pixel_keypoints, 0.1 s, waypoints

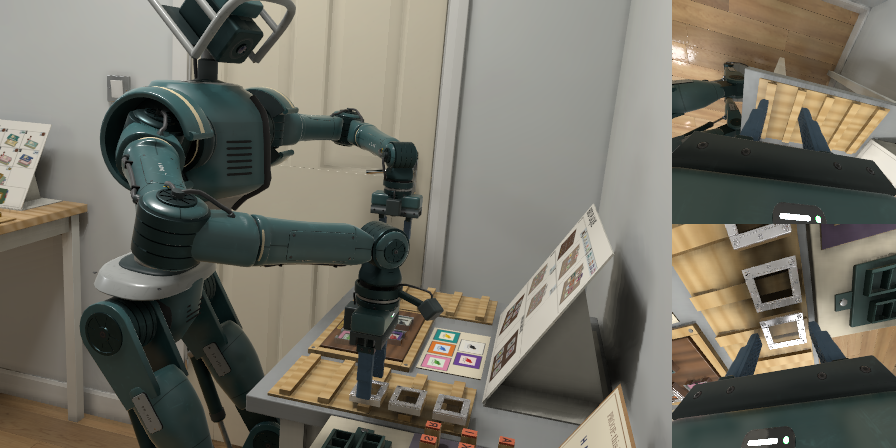R 52 233 983, -7 97 22, -30 19 -93, 66. L 134 48 1523, -6 97 23, 95 12 -27, 43. Base. Camera 1282, 6 -97 -22

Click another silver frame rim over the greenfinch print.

R538626502539720502526757502 L560454501569532500543527500 B501500500
